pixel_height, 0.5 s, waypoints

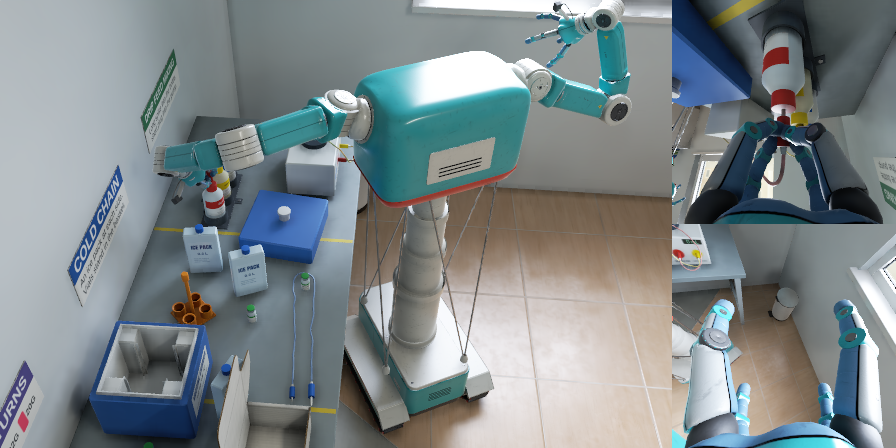R 621 1074 1858, -56 67 49, 80 29 52, 126, tips 0 -73 123, 72 0 123, 0 72 123, -72 0 123. L -362 1309 1512, 30 75 59, -87 47 -15, 6, tips 0 3 120, 7 0 121, 0 -17 122, -15 0 122. Base. Camera 1485, 0 70 71, 100 0 0

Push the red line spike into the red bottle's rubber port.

R544040412500500500500r500500500 L207180159500499501494t500485489i474500479m502527482r526498483
